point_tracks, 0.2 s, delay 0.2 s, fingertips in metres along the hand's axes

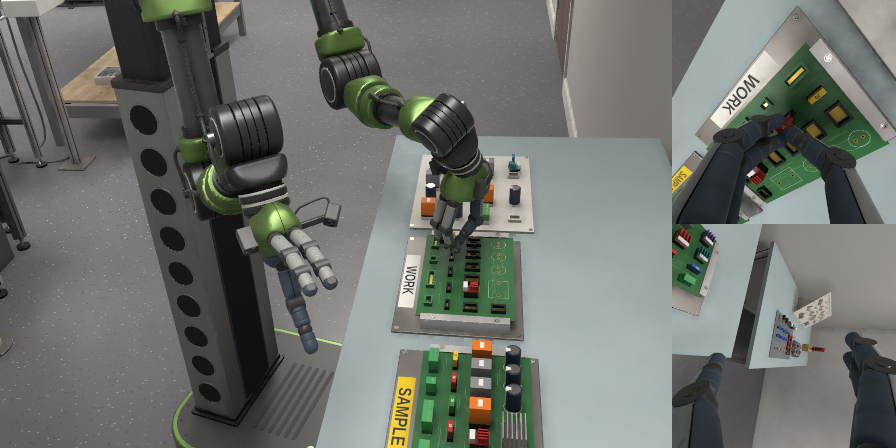R -26 100 823, 40 77 -49, 9 -57 -82, 126, tips 0 -75 146, 12 74 147, -12 74 147. L 206 31 1266, -9 88 47, 86 -17 48, 0, tips 0 6 145, 12 -8 147, -12 -3 145. Base. Camera 787, -8 -84 -54
0: (274.2, 229.2, 0.883)
1: (308.0, 340.2, 0.883)
2: (316.3, 279.2, 0.764)
3 thumb: (0.000, -0.075, 0.146)
4 index: (0.012, 0.074, 0.147)
5 middle: (-0.012, 0.074, 0.147)
10: (465.7, 178.2, 1.210)
11: (458.4, 240.0, 1.271)
12: (449.4, 242.1, 1.262)
13 thumb: (0.000, 0.006, 0.145)
14 index: (0.012, -0.008, 0.147)
15 middle: (-0.012, -0.003, 0.145)
base: (0.000, 0.000, 0.000)

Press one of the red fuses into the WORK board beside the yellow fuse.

0: (274.5, 229.4, 0.883)
1: (308.3, 340.4, 0.883)
2: (316.6, 279.5, 0.764)
10: (474.3, 182.5, 1.213)
11: (459.2, 243.1, 1.275)
12: (450.5, 244.5, 1.264)
13 thumb: (0.000, -0.006, 0.139)
14 index: (0.012, 0.007, 0.140)
15 middle: (-0.012, 0.005, 0.141)
